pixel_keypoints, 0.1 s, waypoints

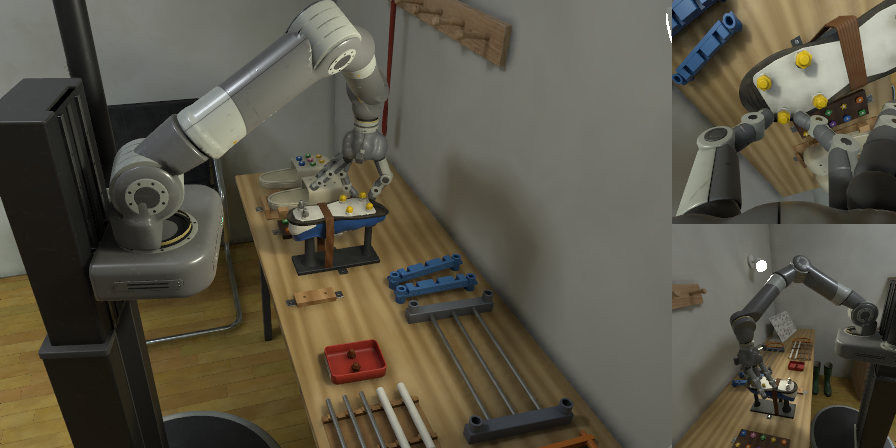R 71 -87 1510, -1 84 54, -97 -14 19, 26, tips 0 -26 176, 30 124 157, 0 24 178, -30 124 157. Base. Camera 937, 2 -84 -54

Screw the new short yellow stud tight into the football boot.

R528388501532451501518448500t500505500i500500500m500495500r500500500 B500500500
